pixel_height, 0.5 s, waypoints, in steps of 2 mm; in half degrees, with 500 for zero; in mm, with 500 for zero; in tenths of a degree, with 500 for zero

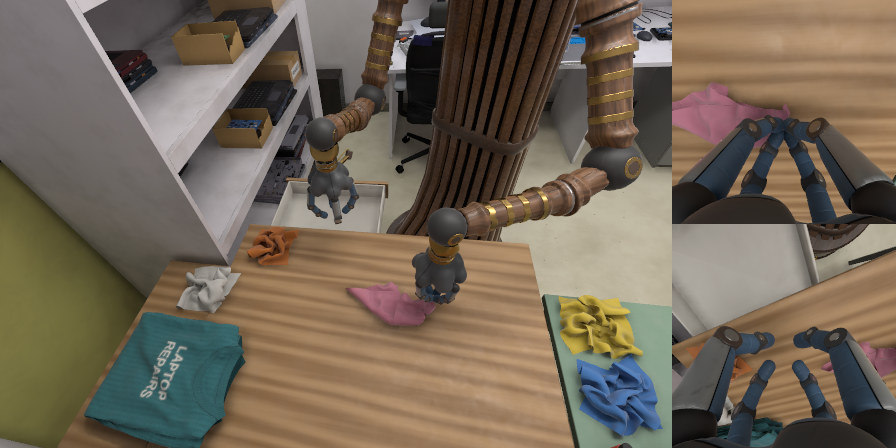R -90 762 736, 0 100 0, 21 0 -98, 44, tips 0 -32 179, 32 0 179, 0 32 179, -32 0 179. L 174 848 475, 0 100 0, 85 -1 52, 3, tips 0 10 180, 12 -1 180, 0 -12 180, -12 -1 181. Base. Camera 1699, -8 74 66, 99 11 0

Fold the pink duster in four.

R334210468500500500501t500500500i500500500m500500500r500500500 L429302402499502500546t500523499i523500498m501478499r478501498 B500500500
